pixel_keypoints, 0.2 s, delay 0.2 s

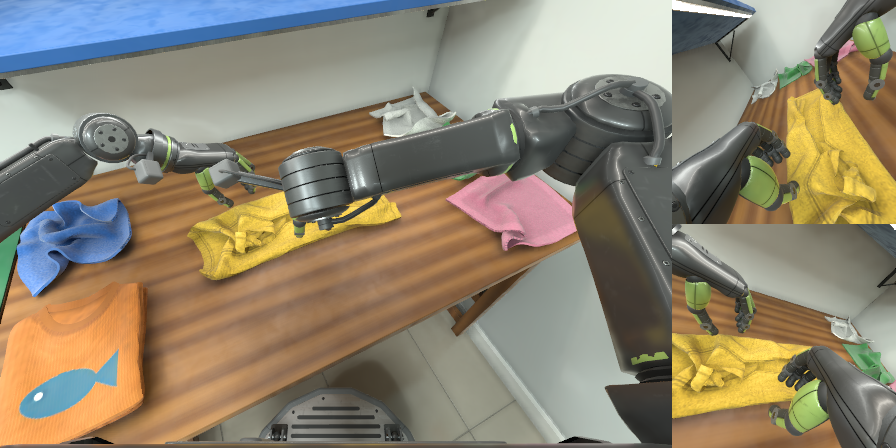R -60 -7 509, -17 60 78, 8 -78 62, 34, tips 15 22 124, 21 71 125, 4 72 125, -12 72 121, -28 74 109. L -194 -60 574, 23 61 76, -75 61 -26, 33, tips 15 -23 124, 21 -71 125, 4 -71 125, -13 -72 122, -28 -74 109. Base. Head 0 52. Camera 487, 0 -62 -78

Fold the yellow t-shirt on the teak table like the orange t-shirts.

R428447479421537480433497487t500499500i500500500m500500500r500499500l500500500 L350392495370477491396459490t500500500i500500500m500500500r500500500l500500500 B500500500 E501500
